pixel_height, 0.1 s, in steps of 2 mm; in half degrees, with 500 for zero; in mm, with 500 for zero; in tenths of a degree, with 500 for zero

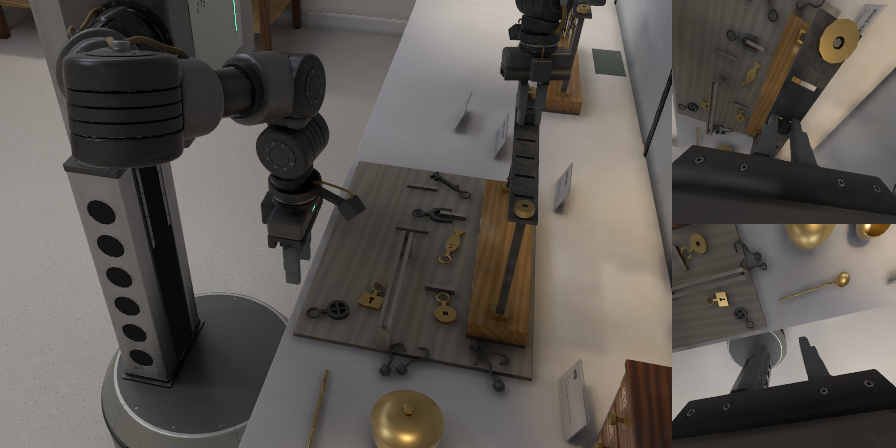R -51 666 718, 0 100 0, -24 0 -97, 42. L 350 622 1059, 2 98 -19, 100 -2 -3, 17. Base. Camera 1647, 0 64 77, 100 -1 0

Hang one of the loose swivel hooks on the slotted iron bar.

R297263491 L528116512500500500507 B500500500
